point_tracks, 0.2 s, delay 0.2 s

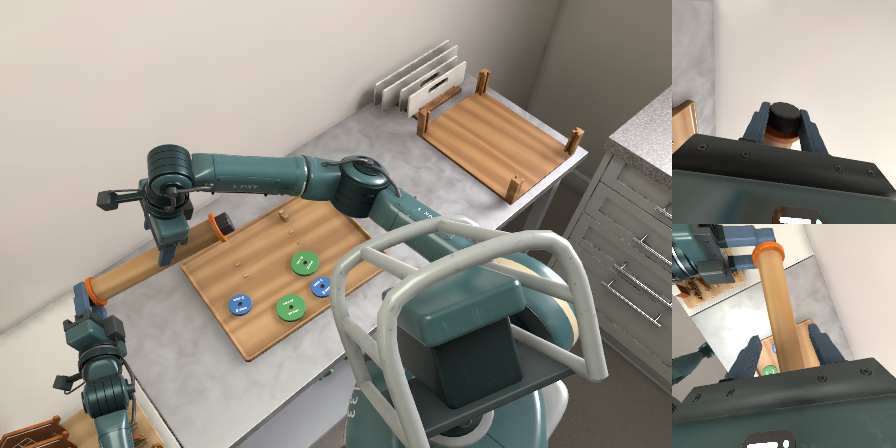R -310 31 1006, -33 52 79, -44 -82 36, 66. L -449 130 1051, -40 -69 60, -26 -54 -80, 39. Base. Camera 1148, -2 -58 -81
0: (163.4, 202.8, 0.911)
1: (165.0, 261.4, 0.991)
2: (148.8, 220.3, 1.021)
10: (97.6, 349.4, 0.979)
11: (77.8, 287.5, 1.027)
12: (97.2, 301.8, 1.074)
base: (0.000, 0.000, 0.000)

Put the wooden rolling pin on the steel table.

0: (160.8, 219.7, 0.947)
1: (163.0, 275.1, 1.026)
2: (146.9, 235.3, 1.057)
10: (97.5, 349.4, 0.978)
11: (79.4, 288.8, 1.031)
12: (95.5, 300.2, 1.069)
